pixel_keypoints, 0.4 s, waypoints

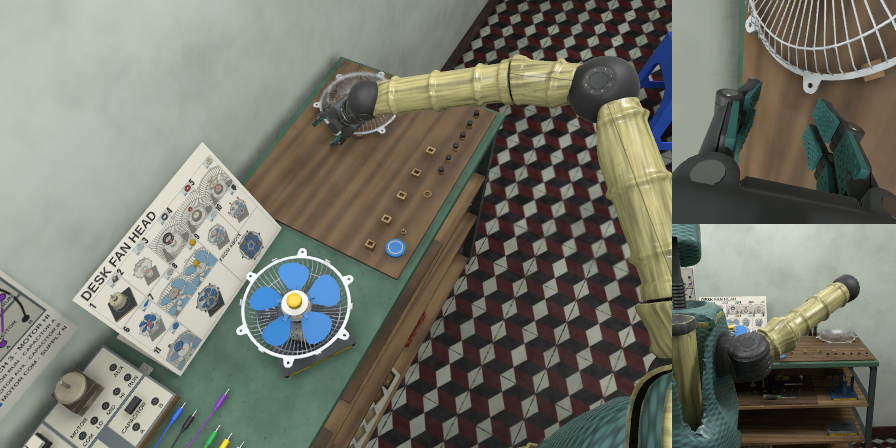R -15 -249 1475, -36 12 93, 66 73 17, 56. Base. Camera 1201, -11 -51 -85

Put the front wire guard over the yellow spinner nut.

R513335503487340503506373503
